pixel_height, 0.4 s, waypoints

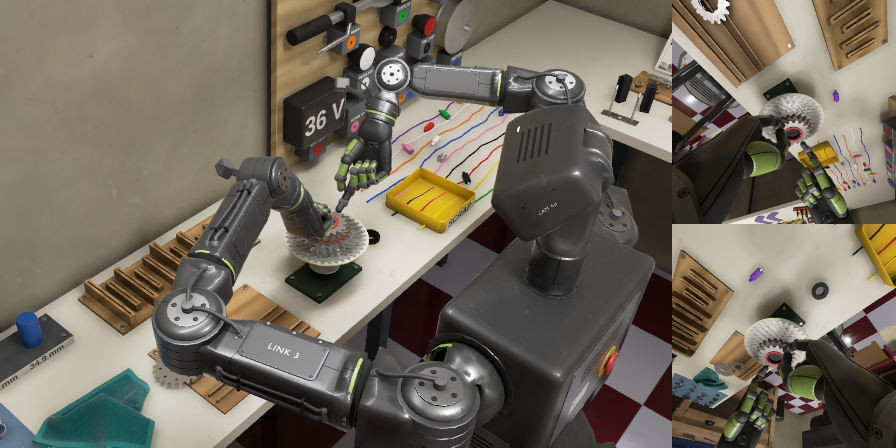R 54 861 1166, -52 21 -83, 23 97 10, 0, tips 33 78 95, 29 111 121, 5 41 64, -10 37 59, -22 37 54. L 25 861 1119, 56 21 80, 2 -97 24, 0, tips 33 -78 94, 29 -112 121, 5 -40 64, -10 -38 59, -22 -38 55. Base. Camera 1067, 3 63 77, 100 -5 0

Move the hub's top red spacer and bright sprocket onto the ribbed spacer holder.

R339181216499501501500t500500500i499495502m500499500r500500501l500500500 L323196215501501500500t500500500i500506502m500500500r500500500l500501502 B500500500
